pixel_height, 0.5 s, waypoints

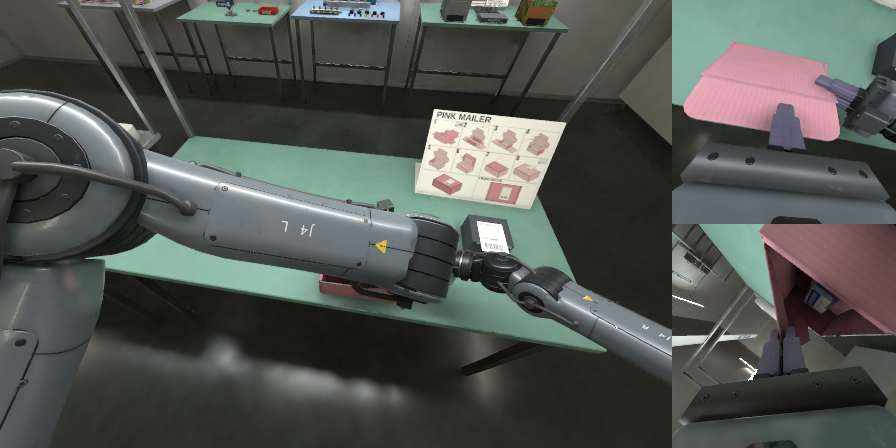R 179 561 343, -81 37 45, -5 73 -68, 7. L 99 481 278, 6 86 51, 99 0 -11, 0. Base. Head 8 52. Camera 712, 0 79 61, 100 0 0

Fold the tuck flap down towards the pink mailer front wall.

R403255143506500503493 L376274154513500498500 B500500500
